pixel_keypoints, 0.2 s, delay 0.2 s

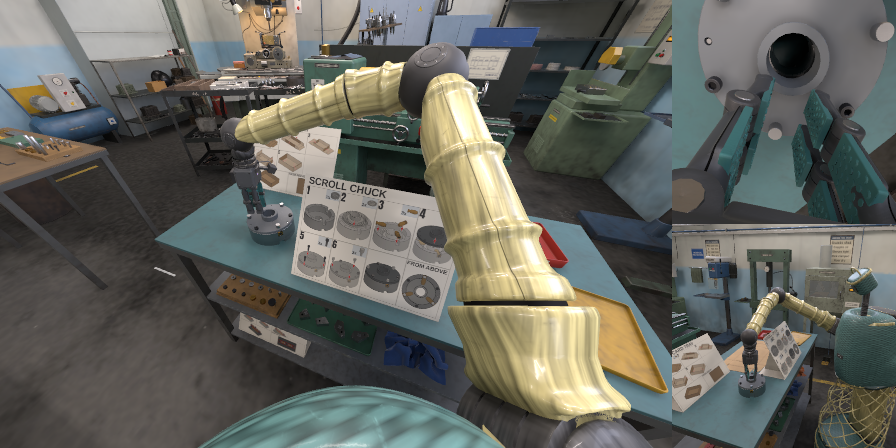R -268 -63 754, -2 77 64, 2 64 -77, 27. Base. Head -20 40. Camera 555, 0 -77 -64

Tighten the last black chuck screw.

R414418533418462522425469539 B500500500
